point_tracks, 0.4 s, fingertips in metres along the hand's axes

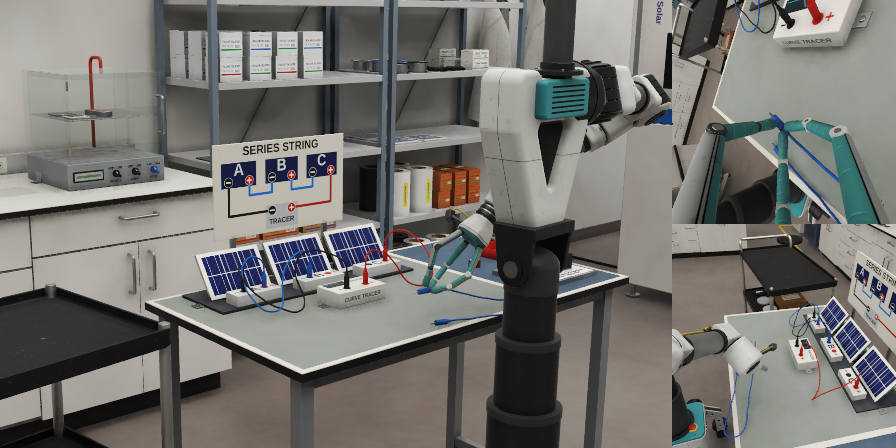R 221 146 2213, -63 76 -17, 63 62 47, 10, tips 0 -18 199, 7 3 198, -7 3 198. Base. Camera 687, 1 -98 -22
0: (462.5, 246.7, 2.233)
1: (427.1, 282.5, 2.206)
2: (434.6, 290.2, 2.220)
3 thumb: (0.000, -0.018, 0.199)
4 index: (0.007, 0.003, 0.198)
5 middle: (-0.007, 0.003, 0.198)
base: (0.000, 0.000, 0.000)

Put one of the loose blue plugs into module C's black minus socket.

0: (457.6, 241.6, 2.244)
1: (424.2, 279.2, 2.220)
2: (430.7, 285.4, 2.235)
4 index: (-0.006, 0.001, 0.194)
5 middle: (0.006, 0.002, 0.194)
